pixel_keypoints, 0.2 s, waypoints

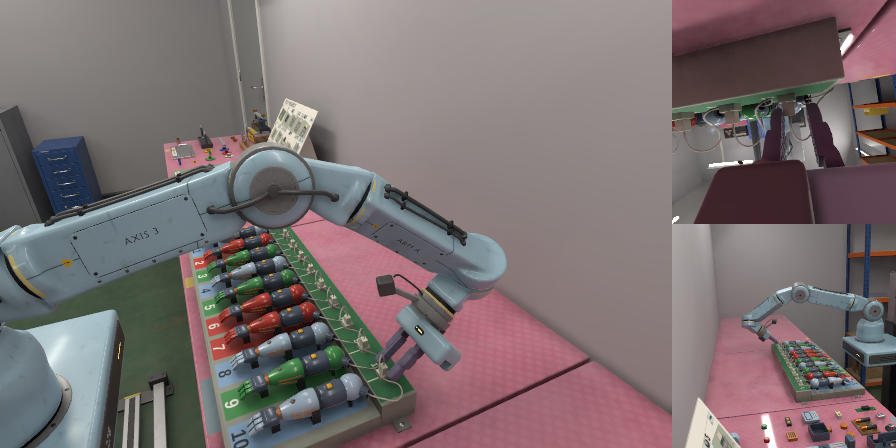R 77 207 595, -68 74 2, 41 40 -82, 23. Base. Camera 492, -3 -90 -44

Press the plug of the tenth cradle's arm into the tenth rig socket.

R602609503543681504557709505 B500500500
